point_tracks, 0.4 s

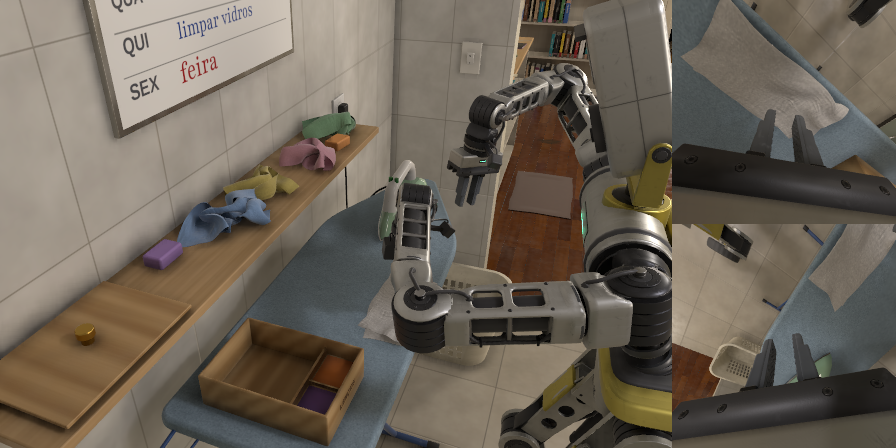R 298 -56 1273, -10 87 49, -91 11 -39, 22. L 132 129 1160, -8 84 54, 6 55 -83, 22. Base. Camera 1653, -2 -87 -50
0: (476.5, 150.2, 1.214)
1: (472.0, 197.8, 1.282)
2: (456.9, 199.5, 1.265)
10: (406.5, 237.6, 1.095)
11: (399.7, 291.2, 1.142)
12: (396.6, 278.3, 1.178)
base: (0.000, 0.000, 0.000)

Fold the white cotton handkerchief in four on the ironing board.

0: (480.0, 133.6, 1.214)
1: (477.8, 180.8, 1.285)
2: (465.7, 185.4, 1.262)
10: (397.1, 236.0, 1.123)
11: (391.8, 289.0, 1.168)
12: (394.2, 277.2, 1.203)
